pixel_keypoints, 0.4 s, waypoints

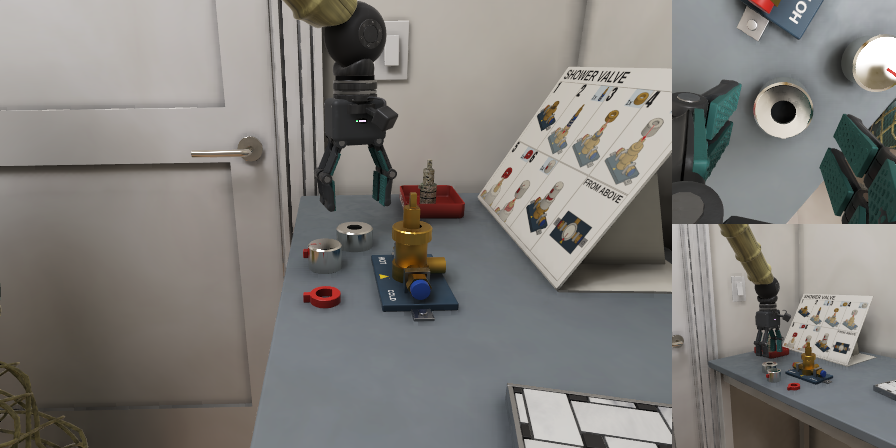R 29 -43 713, 1 95 33, -96 10 -26, 75. Base. Camera 278, -1 -94 -33

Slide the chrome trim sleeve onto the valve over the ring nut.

R517396527543499535490514517
